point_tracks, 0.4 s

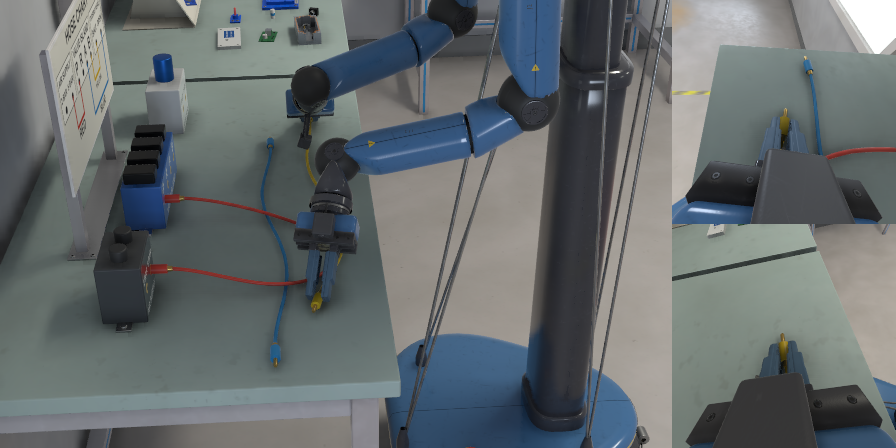R -56 -232 2110, -4 12 99, 100 -6 5, 13. L -27 105 1555, -13 93 -34, -98 -8 17, 13. Base. Camera 914, -2 -86 -52
0: (309.0, 99.1, 1.991)
1: (300.4, 113.5, 2.110)
2: (316.2, 112.6, 2.111)
10: (328.0, 218.6, 1.596)
11: (307.0, 289.4, 1.558)
12: (328.0, 291.3, 1.552)
base: (0.000, 0.000, 0.000)

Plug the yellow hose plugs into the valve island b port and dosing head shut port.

0: (328.8, 73.1, 1.964)
1: (317.7, 88.9, 2.081)
2: (327.2, 88.1, 2.083)
10: (348.2, 186.2, 1.570)
11: (331.6, 257.8, 1.530)
12: (344.5, 258.9, 1.527)
